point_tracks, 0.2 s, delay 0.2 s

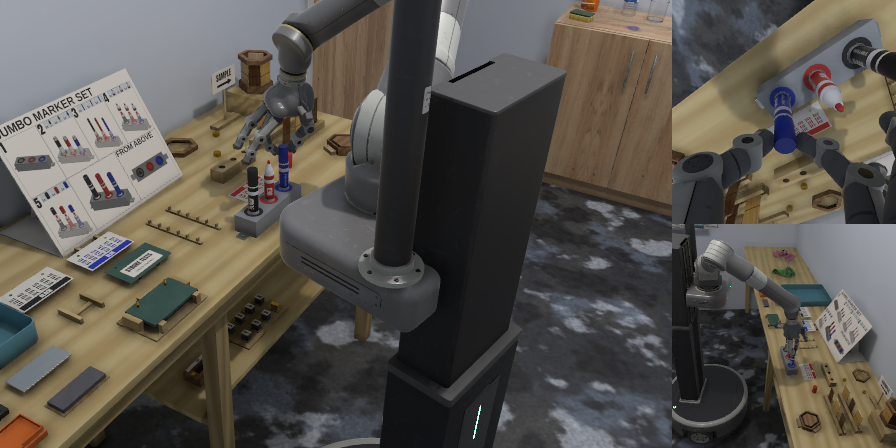R -123 -185 1656, -15 74 66, -90 18 -40, 20, tips 0 -22 176, 30 102 172, 0 21 178, -30 103 172. Camera 1717, 4 -84 -55
0: (288.3, 101.0, 1.578)
1: (290.7, 143.3, 1.664)
2: (275.1, 145.5, 1.649)
3: (0.000, -0.022, 0.176)
4: (0.030, 0.102, 0.172)
5: (0.000, 0.021, 0.178)
6: (-0.030, 0.103, 0.172)

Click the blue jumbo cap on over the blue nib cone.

0: (288.3, 100.1, 1.577)
1: (292.4, 142.2, 1.665)
2: (273.4, 144.9, 1.646)
3: (0.000, -0.027, 0.176)
5: (0.000, 0.026, 0.179)
